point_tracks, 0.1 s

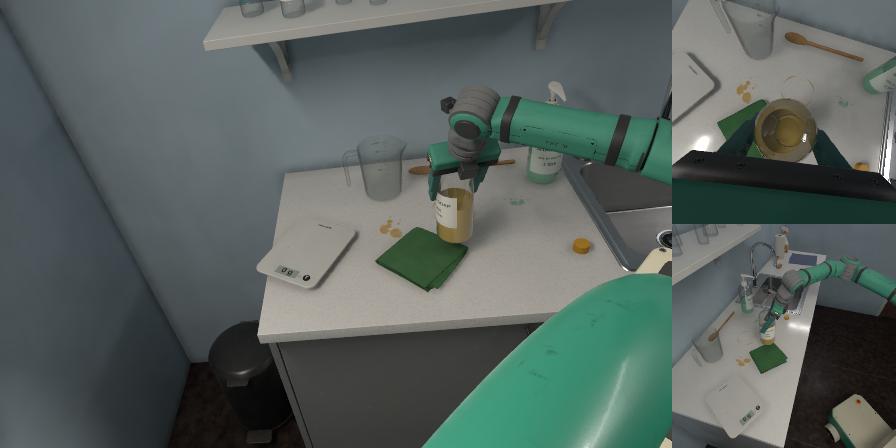R 256 -75 1098, 7 41 91, 98 -19 1, 80. Camera 825, -14 -77 -62
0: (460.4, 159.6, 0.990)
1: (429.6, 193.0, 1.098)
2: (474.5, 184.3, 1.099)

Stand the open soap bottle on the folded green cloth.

0: (441.0, 168.1, 0.978)
1: (412.8, 201.7, 1.084)
2: (452.9, 192.5, 1.089)
